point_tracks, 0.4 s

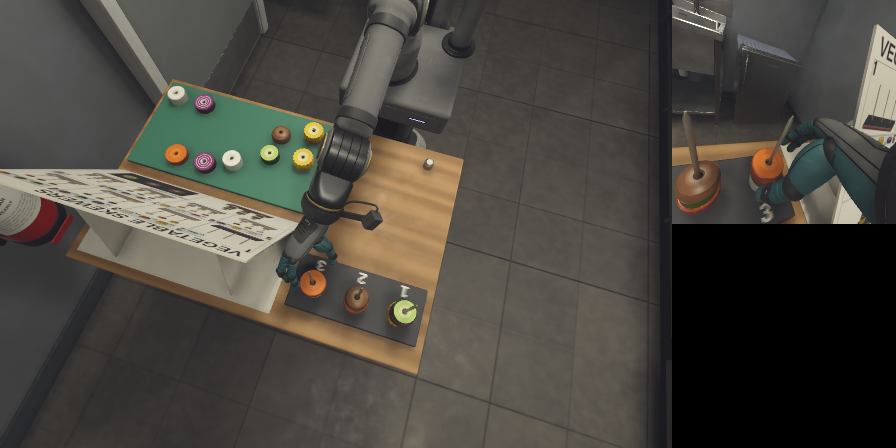R -39 81 595, 19 63 75, -86 47 -18, 60, tips 13 3 105, 18 76 106, 3 76 105. Base. Camera 690, 1 -34 -94
0: (293.2, 226.1, 0.505)
1: (332.7, 258.1, 0.603)
2: (292.1, 281.4, 0.588)
3: (0.013, 0.003, 0.105)
4: (0.018, 0.076, 0.106)
5: (0.003, 0.076, 0.105)
base: (0.000, 0.000, 0.000)

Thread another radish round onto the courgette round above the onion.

0: (306.9, 153.6, 0.508)
1: (341.6, 198.8, 0.605)
2: (304.9, 217.4, 0.592)
3: (0.013, 0.008, 0.105)
4: (0.018, 0.072, 0.106)
5: (0.003, 0.073, 0.105)
